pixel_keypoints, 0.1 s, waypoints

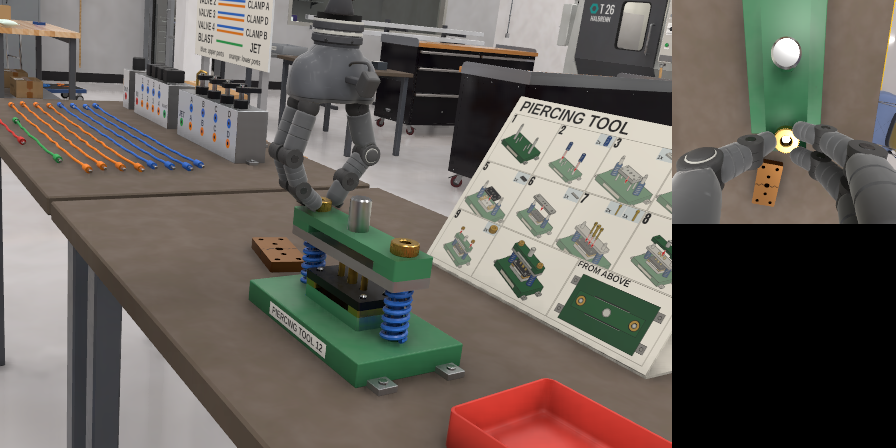R -17 -41 927, -10 96 28, -88 4 -47, 16, tips 0 -20 176, 15 19 177, -15 18 178. Base. Camera 360, 10 -96 -27

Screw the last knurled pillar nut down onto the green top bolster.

R495304500493450491477448508t500509497i500494498m500493498 B500500500
